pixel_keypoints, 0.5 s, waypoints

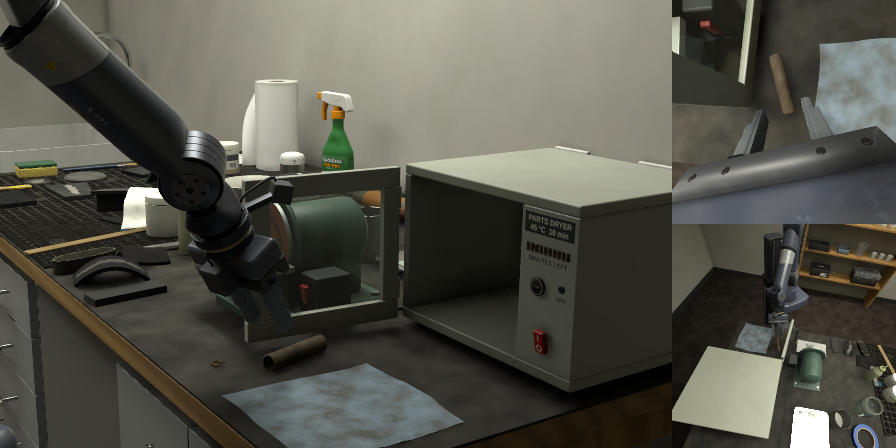R -84 112 1168, 32 76 57, 76 16 -63, 45. Camera 453, 0 -97 -23

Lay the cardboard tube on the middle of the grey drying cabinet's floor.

R410585527427679525465699526
